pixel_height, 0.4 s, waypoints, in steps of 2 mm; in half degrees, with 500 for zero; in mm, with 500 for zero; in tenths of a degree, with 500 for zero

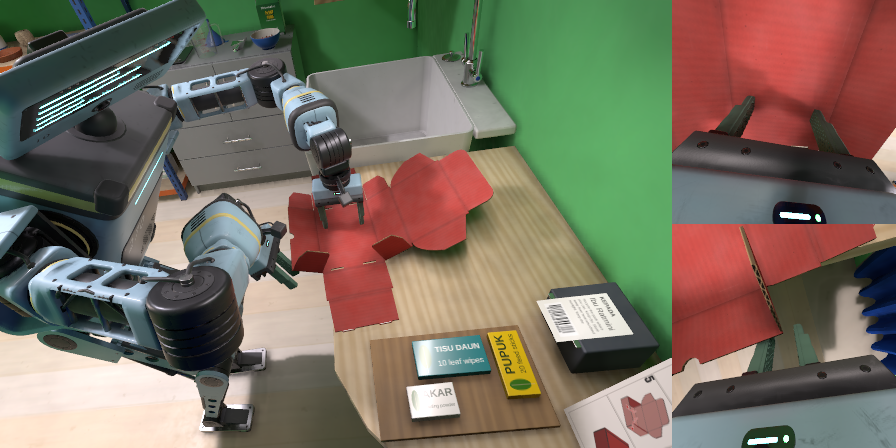R -189 653 516, 47 88 -8, -2 -9 -100, 28. L -71 645 671, 0 100 -2, -100 0 -3, 78. Base. Camera 1460, -10 69 71, 99 14 0

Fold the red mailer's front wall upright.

R302316395514492494526 L342223402500501500502 B500500500
